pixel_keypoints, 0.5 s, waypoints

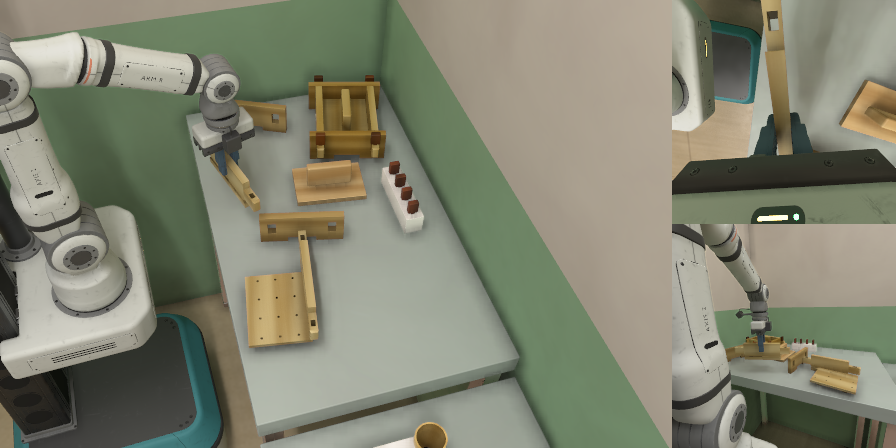R -220 -118 1437, -2 64 77, 84 -41 36, 15. Base. Camera 1152, 3 -64 -77

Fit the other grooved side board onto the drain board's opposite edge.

R385348454389421457393410457 B500500500
